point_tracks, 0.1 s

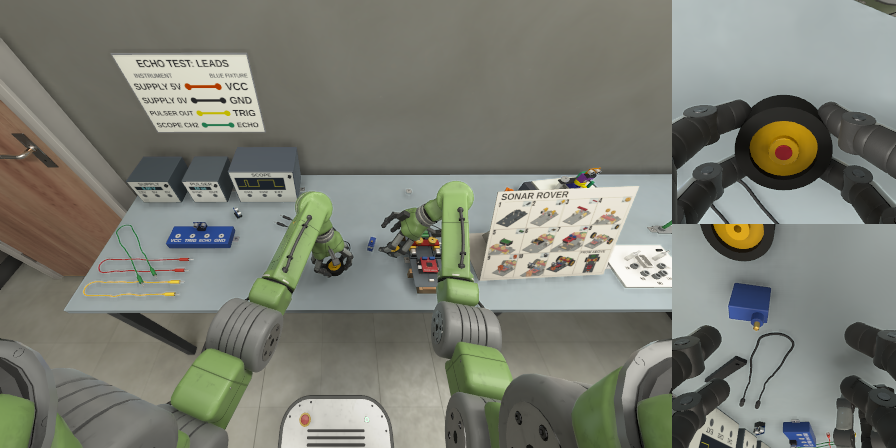R 164 46 825, -48 43 77, -18 81 -56, 72, tips 19 -44 147, 18 44 147, -18 44 147, -18 -44 147. L -4 130 810, 20 67 72, -92 38 -10, 37, tips 19 27 146, 18 -27 146, -18 -28 146, -18 27 146. Base. Head 0 52. Camera 1599, 0 -62 -79
0: (414.6, 221.2, 0.733)
1: (388.3, 225.8, 0.851)
2: (386.3, 250.4, 0.799)
3: (0.019, -0.044, 0.147)
4: (0.018, 0.044, 0.147)
5: (-0.018, 0.044, 0.147)
6: (-0.018, -0.044, 0.147)
10: (325.0, 241.0, 0.724)
11: (325.3, 268.8, 0.807)
12: (342.4, 261.4, 0.813)
13: (0.019, 0.027, 0.146)
14: (0.018, -0.027, 0.146)
15: (-0.018, -0.028, 0.146)
16: (-0.018, 0.027, 0.146)
base: (0.000, 0.000, 0.000)
head: (0.000, 0.902)

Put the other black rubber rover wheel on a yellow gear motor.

0: (415.6, 233.9, 0.723)
1: (381.9, 230.8, 0.829)
2: (376.7, 255.4, 0.773)
4: (0.018, 0.045, 0.147)
5: (-0.018, 0.045, 0.147)
10: (330.0, 234.6, 0.738)
11: (336.9, 261.3, 0.821)
12: (349.9, 257.9, 0.812)
13: (0.018, 0.014, 0.142)
14: (0.021, -0.009, 0.140)
15: (-0.015, -0.008, 0.140)
16: (-0.015, 0.008, 0.140)
